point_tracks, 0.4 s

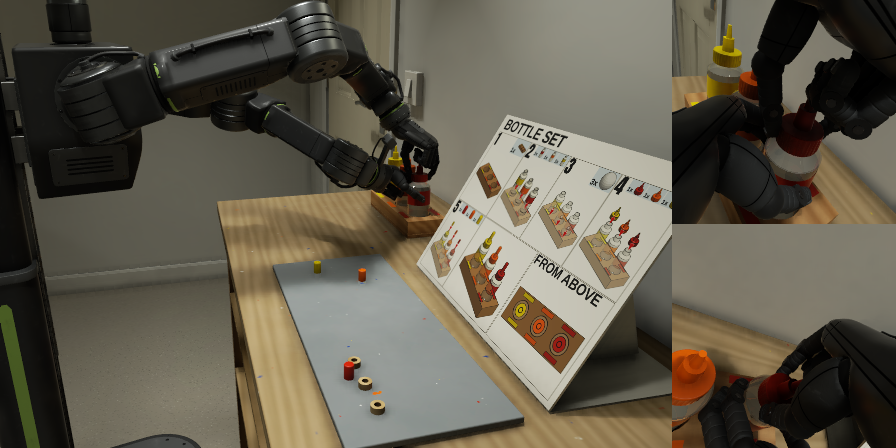R 172 -101 1163, 0 94 34, 97 7 -22, 15, tips 12 20 104, 14 57 105, 5 38 53, -9 36 47, -18 35 43. L 171 -62 1171, 82 54 17, -3 33 -94, 37, tips 12 -15 104, 20 -64 105, 6 -66 106, -8 -36 47, -18 -35 42. Base. Camera 406, 0 -94 -33
0: (421.9, 114.9, 1.122)
1: (410.5, 173.4, 1.167)
2: (427.7, 174.3, 1.159)
3: (0.012, 0.020, 0.104)
4: (0.014, 0.057, 0.105)
5: (0.005, 0.038, 0.053)
6: (-0.009, 0.036, 0.047)
7: (-0.018, 0.035, 0.043)
10: (370.9, 160.3, 1.151)
11: (419.7, 197.1, 1.143)
12: (416.7, 189.3, 1.198)
13: (0.012, -0.015, 0.104)
14: (0.020, -0.064, 0.105)
15: (0.006, -0.066, 0.106)
16: (-0.008, -0.036, 0.047)
17: (-0.018, -0.035, 0.042)
base: (0.000, 0.000, 0.000)

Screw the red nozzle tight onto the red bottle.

0: (422.2, 114.8, 1.122)
1: (414.4, 173.5, 1.165)
2: (424.3, 174.1, 1.160)
3: (0.026, 0.061, 0.082)
4: (0.020, 0.021, 0.085)
5: (0.006, 0.038, 0.053)
7: (-0.017, 0.034, 0.043)
10: (370.6, 161.5, 1.150)
11: (419.0, 197.2, 1.151)
12: (416.5, 191.3, 1.191)
13: (0.018, -0.054, 0.088)
14: (0.017, -0.042, 0.099)
15: (0.005, -0.043, 0.098)
